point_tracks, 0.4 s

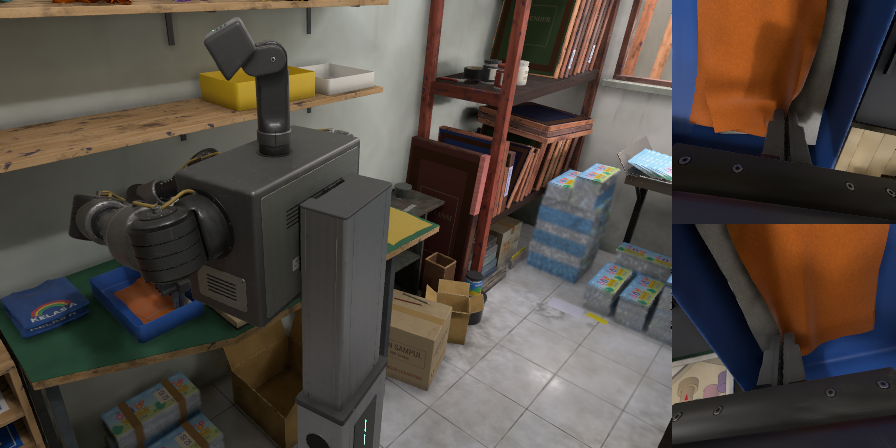R -597 169 1548, -12 83 54, -72 30 -63, 2. L -461 234 1426, -13 83 54, 71 -30 63, 2. Base. Camera 895, 2 -89 -46
0: (143.6, 245.8, 1.483)
1: (150.3, 275.1, 1.555)
2: (143.6, 277.7, 1.541)
10: (175.4, 271.2, 1.361)
11: (180.9, 301.6, 1.433)
12: (173.9, 304.7, 1.419)
base: (0.000, 0.000, 0.000)

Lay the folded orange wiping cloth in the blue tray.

0: (144.1, 245.6, 1.485)
1: (150.6, 275.0, 1.556)
2: (144.6, 277.3, 1.544)
10: (176.1, 271.5, 1.364)
11: (181.5, 302.1, 1.435)
12: (175.2, 304.9, 1.422)
